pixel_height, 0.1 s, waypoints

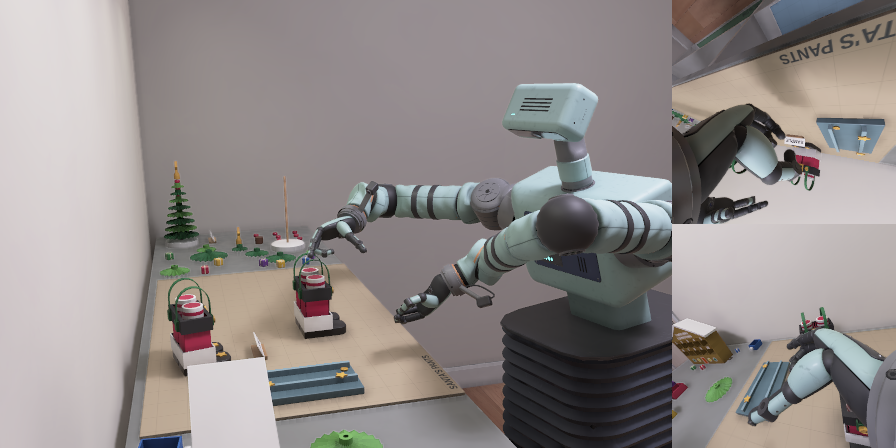R -10 330 1322, 15 45 -88, -99 2 -16, 72, tips 14 -15 101, 14 92 102, 4 48 85. L 102 435 1246, -89 7 -45, 27 -71 -65, 11, tips 14 -23 90, 14 -56 92, 6 -36 62. Base. Camera 539, -1 20 98, 100 3 0

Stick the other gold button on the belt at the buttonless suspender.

R335252209501500500490t499504502i500498500m501489478 L395313104500500500499t500500500i500499500m500500500 B500500501
